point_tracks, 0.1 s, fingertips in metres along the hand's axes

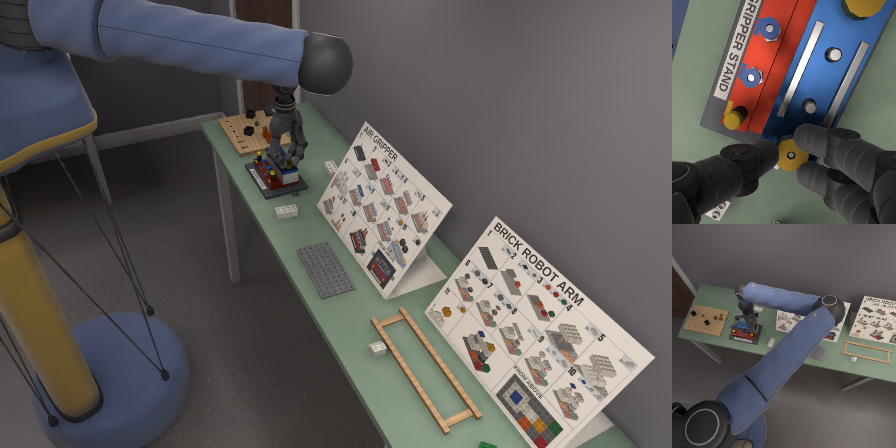R -153 -197 1618, -4 76 64, 70 -44 56, 11, tips 0 -15 175, 15 16 177, -15 21 178. Base. Camera 1004, 4 -76 -65
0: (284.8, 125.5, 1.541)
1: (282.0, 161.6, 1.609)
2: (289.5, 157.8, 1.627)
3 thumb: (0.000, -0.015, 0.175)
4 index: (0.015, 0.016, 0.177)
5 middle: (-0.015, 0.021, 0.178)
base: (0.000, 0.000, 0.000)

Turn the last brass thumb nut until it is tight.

0: (284.9, 126.0, 1.542)
1: (283.4, 161.0, 1.615)
2: (288.7, 158.9, 1.625)
3 thumb: (0.000, 0.005, 0.165)
4 index: (0.015, 0.004, 0.172)
5 middle: (-0.015, 0.001, 0.171)
